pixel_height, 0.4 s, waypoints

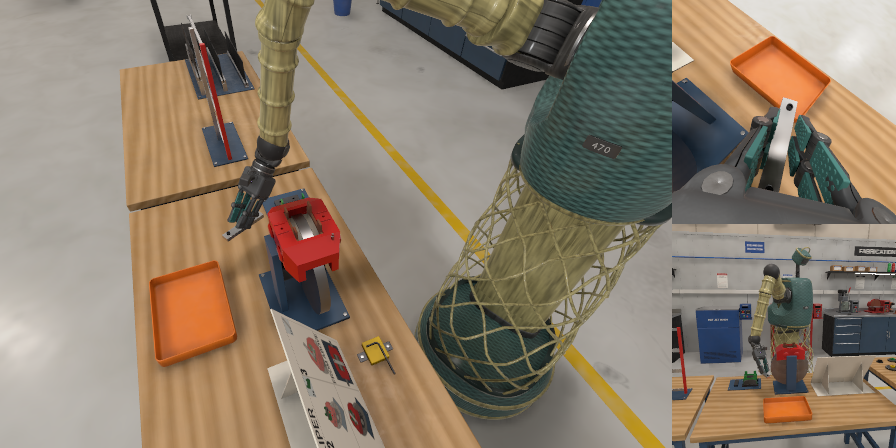R -263 755 733, -43 77 -48, -75 0 66, 23. Base. Camera 944, 1 72 69, 100 -1 0

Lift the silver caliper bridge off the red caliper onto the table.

R247245077500500500477 B500500500
